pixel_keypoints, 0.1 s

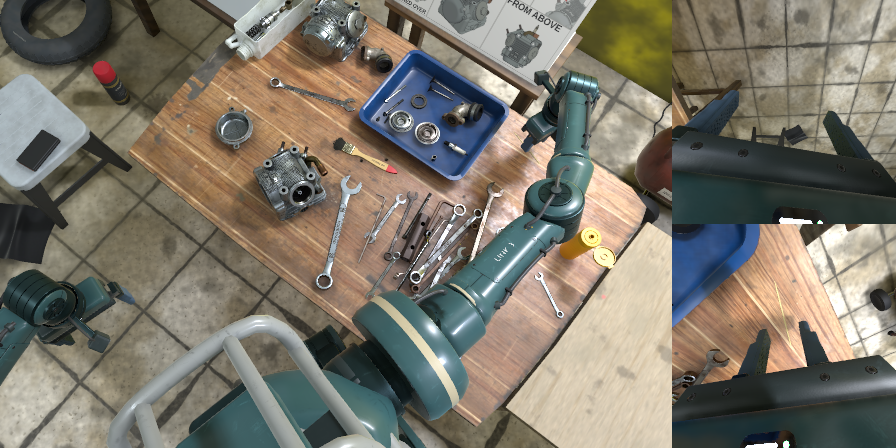R 451 -188 1179, -2 31 95, 85 -50 18, 38. L -421 167 921, -2 31 95, -80 56 -20, 110. Base. Camera 1098, 2 -31 -95

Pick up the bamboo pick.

R715340512688385513700374510 L231623500 B500500500
